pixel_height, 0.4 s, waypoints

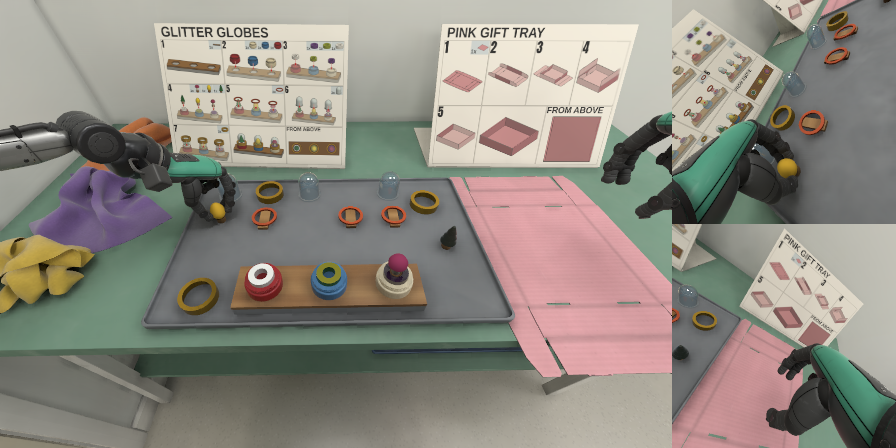R 380 235 276, 0 100 0, 14 0 99, 49, tips 15 15 125, 24 79 126, 6 79 126, -10 41 66, -21 39 59. L -228 379 389, 0 100 0, -63 0 -78, 21, tips 15 -26 125, 24 -62 126, 6 -64 125, -10 -40 66, -22 -39 59. Base. Head 0 35. Camera 418, 0 73 68, 100 0 0

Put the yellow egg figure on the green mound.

R632190183500500500501t500500500i500500500m500500500l500500500 L212198065500500500483t502486497i499508498m499506498r500500495l501500496 B500501500 E499500
